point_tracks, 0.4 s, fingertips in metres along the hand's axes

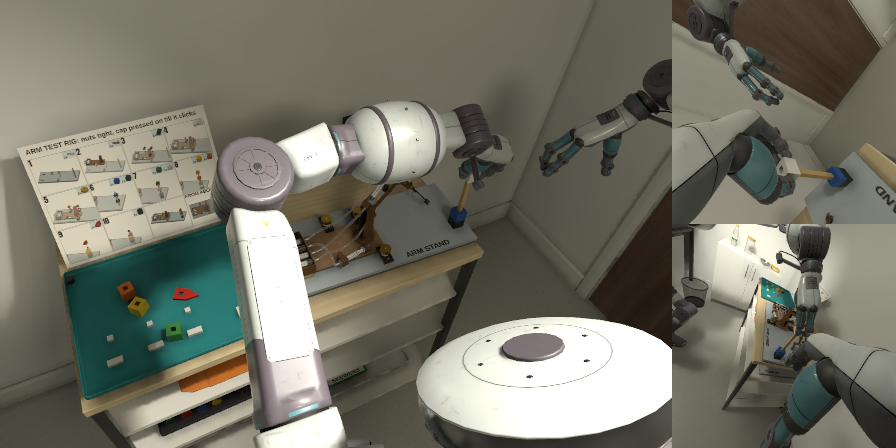R 576 -131 1208, -4 66 75, -100 -2 -4, 119, tips 21 -14 152, 30 130 154, 6 130 155. L 327 -126 1205, -18 28 94, -93 26 -25, 25, tips 21 -35 153, 33 -81 155, 9 -81 154. Base. Camera 1015, 4 -67 -75
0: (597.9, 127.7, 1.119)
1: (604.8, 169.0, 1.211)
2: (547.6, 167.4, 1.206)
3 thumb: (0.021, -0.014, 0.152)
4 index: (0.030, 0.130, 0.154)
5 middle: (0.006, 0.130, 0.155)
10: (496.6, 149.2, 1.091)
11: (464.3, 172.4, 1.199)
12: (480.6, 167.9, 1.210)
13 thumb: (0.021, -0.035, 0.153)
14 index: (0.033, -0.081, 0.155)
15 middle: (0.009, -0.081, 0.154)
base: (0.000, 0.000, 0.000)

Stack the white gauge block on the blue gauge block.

0: (597.7, 127.7, 1.119)
1: (604.6, 169.0, 1.212)
2: (547.5, 167.4, 1.206)
10: (495.5, 151.5, 1.096)
11: (466.2, 173.7, 1.206)
12: (477.1, 170.7, 1.213)
13 thumb: (0.022, -0.049, 0.150)
14 index: (0.033, -0.075, 0.153)
15 middle: (0.009, -0.076, 0.153)
